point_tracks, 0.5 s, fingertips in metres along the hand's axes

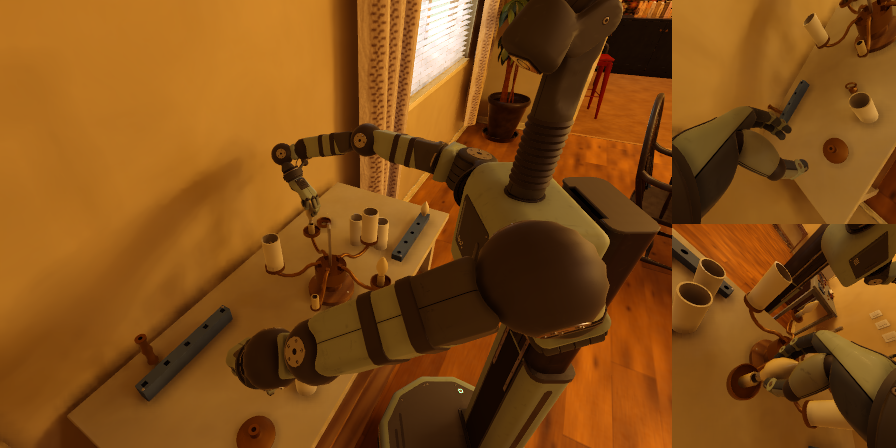R -85 -44 1162, 4 82 58, 69 39 -61, 25, tips 13 20 104, 20 58 105, 6 58 105, -8 36 47. L -126 256 585, 4 81 59, 69 41 -60, 42, tips 13 -12 104, 20 -66 106, 5 -67 106, -8 -34 55. Base. Camera 1642, -2 -80 -60
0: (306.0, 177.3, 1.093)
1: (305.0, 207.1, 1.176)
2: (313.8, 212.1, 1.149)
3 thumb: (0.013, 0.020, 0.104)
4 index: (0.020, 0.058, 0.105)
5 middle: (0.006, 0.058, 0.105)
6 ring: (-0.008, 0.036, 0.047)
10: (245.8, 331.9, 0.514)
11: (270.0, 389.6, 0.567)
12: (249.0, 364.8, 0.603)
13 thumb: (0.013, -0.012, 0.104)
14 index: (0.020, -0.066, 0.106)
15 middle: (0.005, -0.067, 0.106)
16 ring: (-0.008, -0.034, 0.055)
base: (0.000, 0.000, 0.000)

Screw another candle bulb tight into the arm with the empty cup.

0: (306.2, 180.7, 1.100)
1: (306.5, 210.9, 1.179)
2: (312.5, 214.3, 1.160)
3 thumb: (0.014, 0.034, 0.100)
4 index: (0.019, 0.051, 0.104)
5 middle: (0.005, 0.051, 0.103)
6 ring: (-0.008, 0.035, 0.047)
10: (245.9, 331.8, 0.514)
11: (270.1, 389.6, 0.566)
12: (249.0, 364.7, 0.603)
16 ring: (-0.008, -0.034, 0.056)
